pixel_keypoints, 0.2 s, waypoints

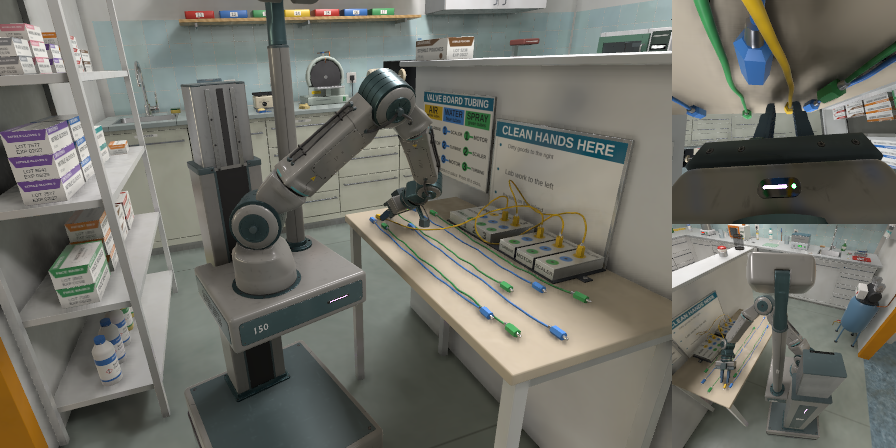R 166 -27 1301, -41 38 83, -81 26 -52, 24. Base. Camera 1193, -5 -93 -37

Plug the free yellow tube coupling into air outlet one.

R570463499555484499545489500 B500500500
